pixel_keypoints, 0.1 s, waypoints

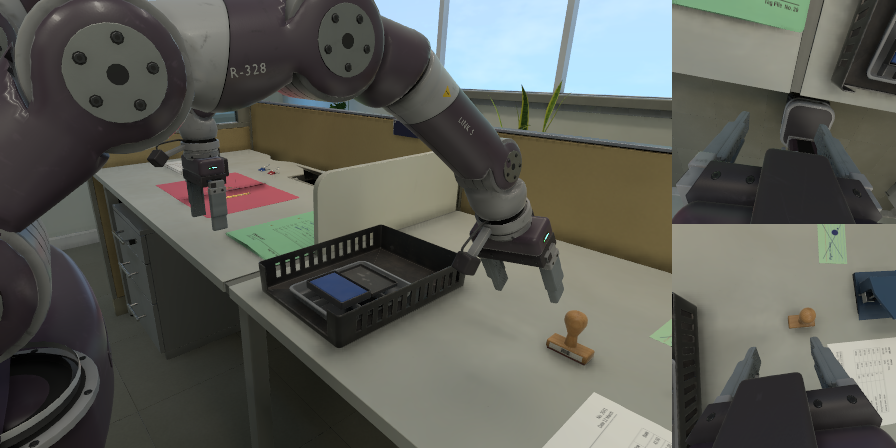R 285 91 636, 45 73 51, 67 10 -73, 72. L -256 -15 852, 0 94 34, 63 27 -73, 94. Camera 1178, 0 -94 -35

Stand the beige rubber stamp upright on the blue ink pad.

R705521471696587483757620469 L366399500385499501362477500
